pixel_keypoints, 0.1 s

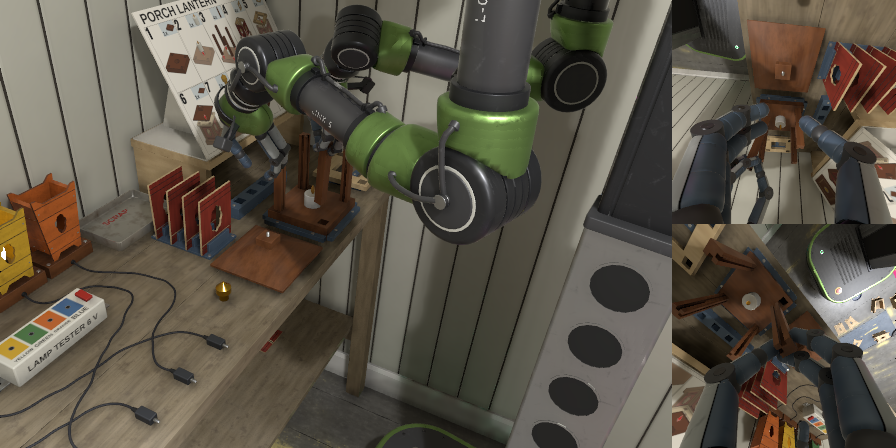R -24 -146 1056, -11 80 59, 46 56 -69, 1, tips 0 -12 144, 12 14 147, -12 -1 143. L -131 -101 965, 9 62 78, -90 -29 34, 34, tips 0 26 145, 12 -25 146, -12 -26 147. Base. Camera 668, 6 -83 -55

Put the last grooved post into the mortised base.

R496314499488401498493406503t500515493i500478490m500497499 L407328500410405499435415501t500500500i500500500m500500500 B500500500
